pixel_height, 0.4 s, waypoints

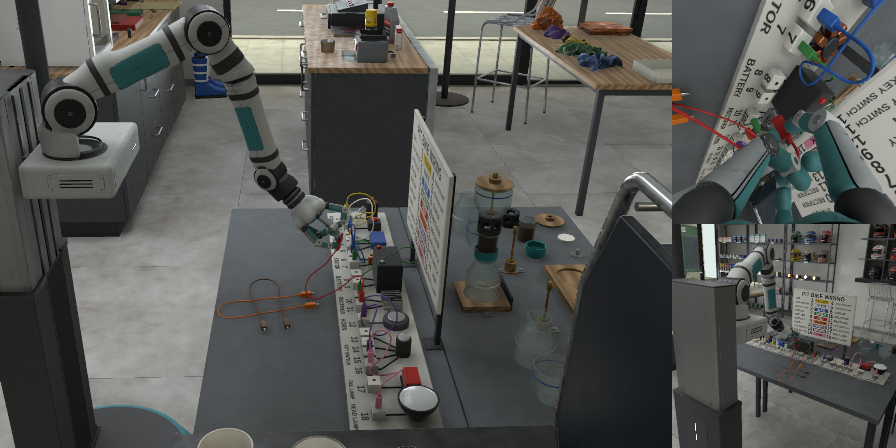R 20 891 1728, 70 69 -15, 63 -71 -31, 39, tips 0 28 99, 12 -2 143, 16 21 108, -16 21 108, -12 -2 142. Base. Camera 1022, 1 44 90, 100 -2 0

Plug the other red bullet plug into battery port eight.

R351246114482487483499t500500501i488501493m500500500r500500501l511501493 B500500500
